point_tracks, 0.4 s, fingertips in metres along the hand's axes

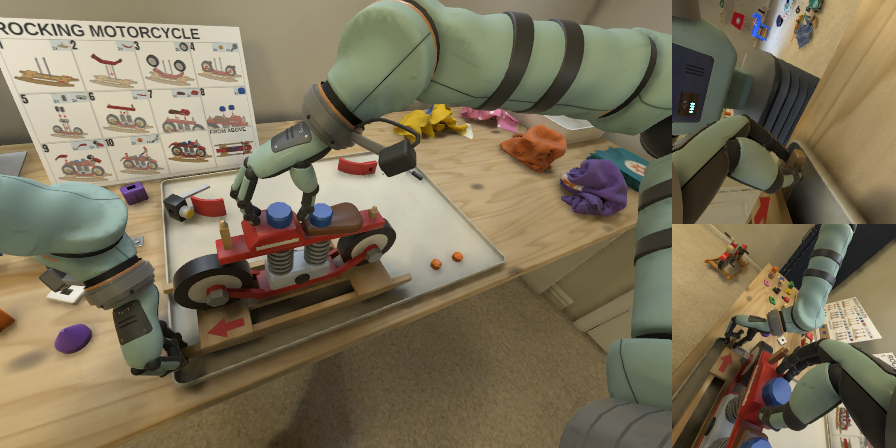R -68 -12 334, -12 69 72, -99 -1 -16, 42, tips 12 12 104, 20 66 105, 5 67 105. L -209 175 377, 19 56 81, -39 -71 58, 1, tips 14 -29 104, 14 -48 105, 5 -38 53. Base. Head -25 31. Camera 452, 13 -67 -73
0: (274.5, 116.5, 0.248)
1: (303.7, 213.2, 0.339)
2: (250.9, 212.6, 0.329)
3 thumb: (0.012, 0.012, 0.104)
4 index: (0.020, 0.066, 0.105)
5 middle: (0.005, 0.067, 0.105)
10: (104.2, 331.1, 0.279)
11: (179.7, 345.1, 0.383)
12: (180.8, 360.6, 0.370)
13 thumb: (0.014, -0.029, 0.104)
14 index: (0.014, -0.048, 0.105)
15 middle: (0.005, -0.038, 0.053)
base: (0.000, 0.000, 0.000)
head: (-0.442, 0.539)

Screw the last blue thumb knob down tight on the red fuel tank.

0: (274.0, 98.3, 0.236)
1: (304.6, 203.6, 0.327)
2: (249.4, 202.6, 0.317)
4 index: (0.020, 0.067, 0.105)
10: (104.8, 331.0, 0.280)
11: (180.2, 345.4, 0.383)
12: (181.3, 360.1, 0.371)
13 thumb: (0.015, -0.045, 0.098)
14 index: (0.016, -0.032, 0.098)
